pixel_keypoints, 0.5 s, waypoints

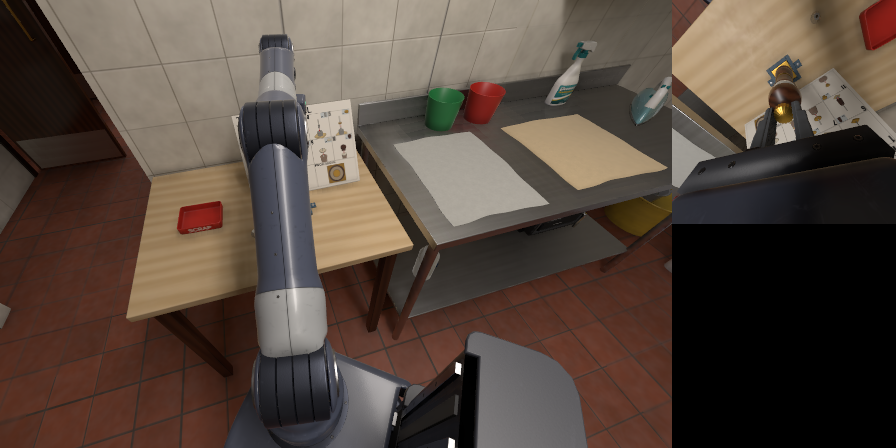R -136 -245 819, -1 66 75, -100 -1 0, 25. Camera 745, 0 -66 -75

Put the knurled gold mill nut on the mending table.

R445310501455372501448372501
